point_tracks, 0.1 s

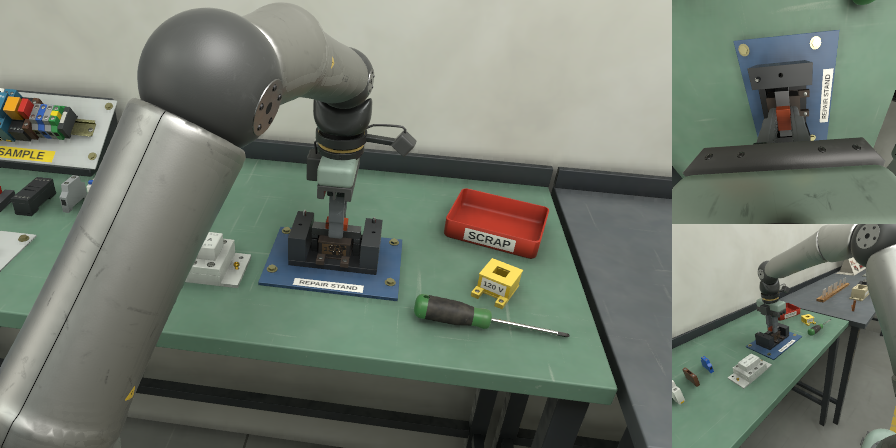R 2 1 879, -4 84 54, -14 53 -84, 18. Camera 535, 4 -84 -54
0: (339.7, 150.2, 0.815)
1: (338.0, 217.2, 0.895)
2: (334.6, 230.6, 0.864)

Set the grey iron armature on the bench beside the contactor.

0: (340.1, 139.2, 0.805)
1: (337.6, 210.9, 0.878)
2: (335.8, 218.1, 0.860)
